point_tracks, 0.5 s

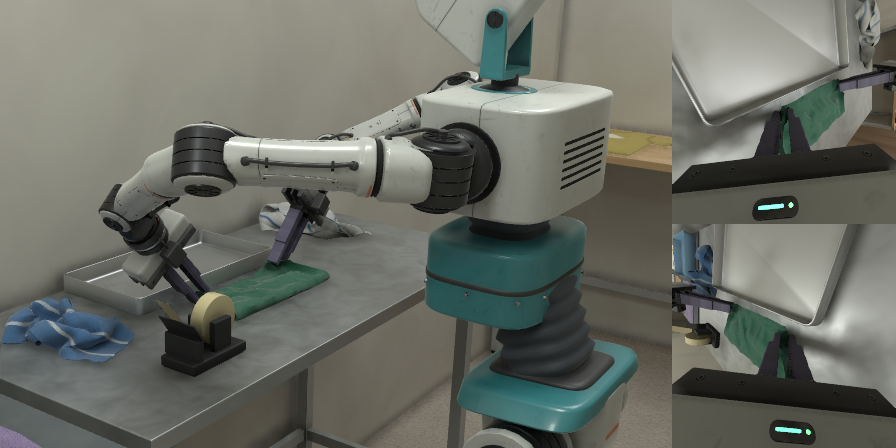R -117 72 1881, -40 86 -33, 30 46 83, 15. L -248 122 1699, 35 57 74, 52 -78 35, 15. Base. Camera 1446, 3 -96 -28
0: (300.9, 208.0, 1.921)
1: (272.9, 255.6, 1.867)
2: (279.2, 263.3, 1.896)
10: (164.2, 254.3, 1.610)
11: (202.0, 283.2, 1.706)
12: (190.8, 298.9, 1.693)
base: (0.000, 0.000, 0.000)

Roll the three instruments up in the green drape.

0: (307.0, 201.1, 1.934)
1: (279.8, 248.4, 1.879)
2: (285.5, 255.9, 1.909)
10: (157.0, 251.1, 1.591)
11: (195.7, 280.5, 1.686)
12: (183.9, 296.2, 1.675)
